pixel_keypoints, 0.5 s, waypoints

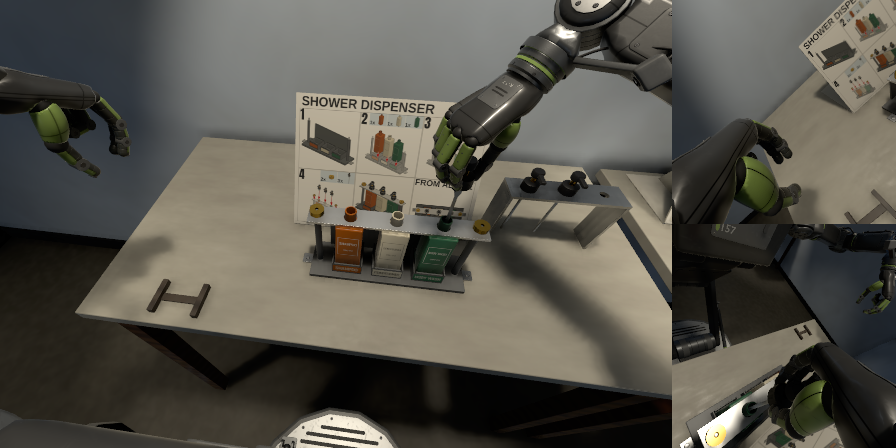R 194 -70 442, 1 65 76, -92 30 -24, 23, tips 15 28 124, 22 65 126, 4 66 125, -12 59 122, -28 61 109. L -330 -95 419, 1 64 77, -29 74 -61, 33, tips 15 -23 125, 23 -71 125, 7 -71 125, -10 -40 66, -21 -39 59. Base. Head 7 50. Camera 570, 0 -64 -77

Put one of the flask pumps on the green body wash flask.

R638391650620475616607482626t502523492i499485495m500492497r500500500l500500500 L204268499252418496284382503t500500500r500500500l500500499 B500500500
